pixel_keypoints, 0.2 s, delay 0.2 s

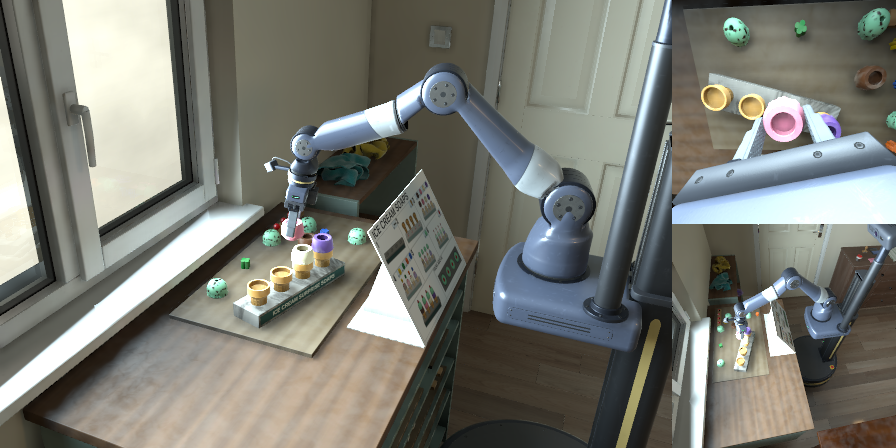R -107 5 1614, -19 87 46, 12 -44 89, 55. Base. Camera 900, 2 -90 -44

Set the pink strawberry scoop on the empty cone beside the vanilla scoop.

R453476474444552475447532472 B500500500
